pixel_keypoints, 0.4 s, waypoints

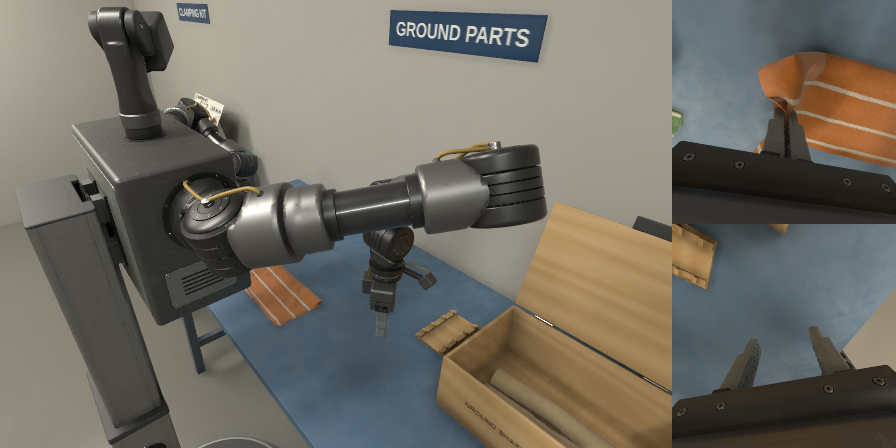R 101 205 872, 1 87 50, -22 49 -84, 60. L -308 71 1377, 0 86 51, 62 40 -68, 3. Base. Camera 803, -1 -87 -49

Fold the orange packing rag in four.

R549574500 L411480460415529469413525464 B500500500
